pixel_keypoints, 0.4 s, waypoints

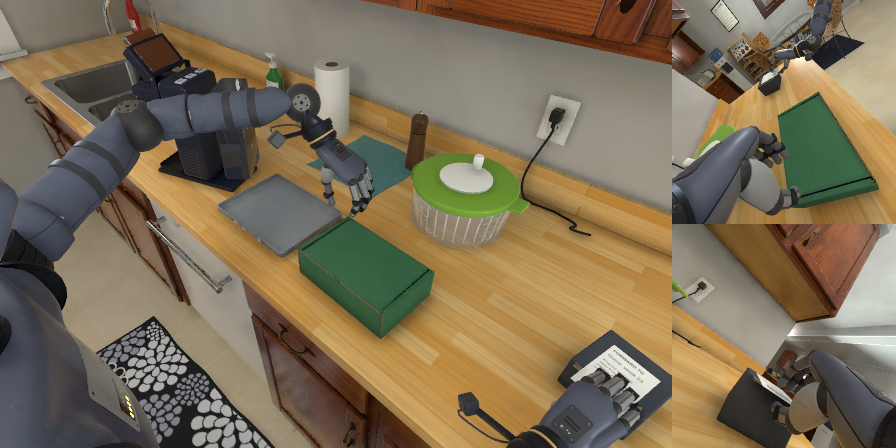R 399 259 619, 73 11 67, 45 -82 -36, 22, tips 15 30 123, 21 66 125, 4 68 125, -12 69 122, -28 71 110. L 15 -40 852, 2 76 65, -82 -36 44, 41, tips 15 -19 125, 21 -75 125, 4 -74 125, -13 -75 122, -27 -77 109. Base. Camera 685, -1 -75 -66

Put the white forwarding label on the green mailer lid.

R731773500748766502768735499t500498501i500501500m500499500r500497500l500498500 L506397500495464498517477502t500499500i500500500m500500500r500500500l500500500 B500500500
